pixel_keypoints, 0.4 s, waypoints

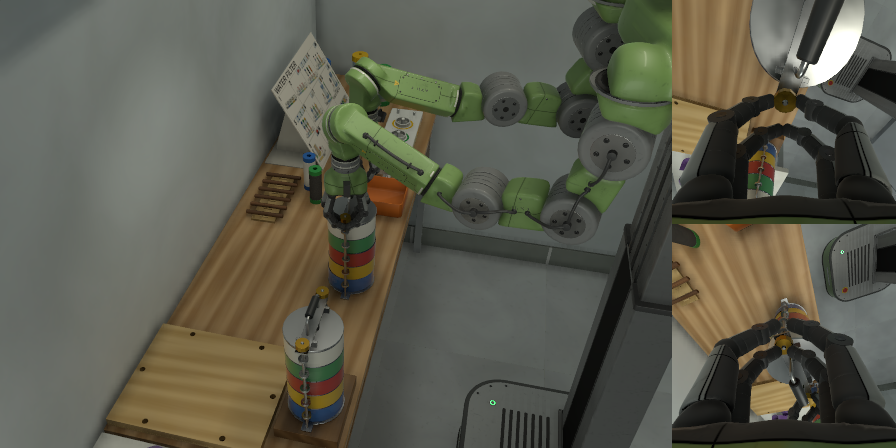R 63 -121 1651, -1 78 62, 85 34 -41, 6, tips 18 -11 147, 18 11 147, -18 11 147, -18 -10 147. L 22 -6 1531, 1 78 63, 100 -4 4, 18, tips 19 18 146, 18 -16 146, -18 -7 142, -18 5 142. Base. Camera 1224, -1 -77 -63

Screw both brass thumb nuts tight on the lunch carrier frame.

R526371507522433507529436508t500500500i500500500m500506504r500493504 L501428503507497499498491506t500476489i500532484m500520489r500480488 B500500500
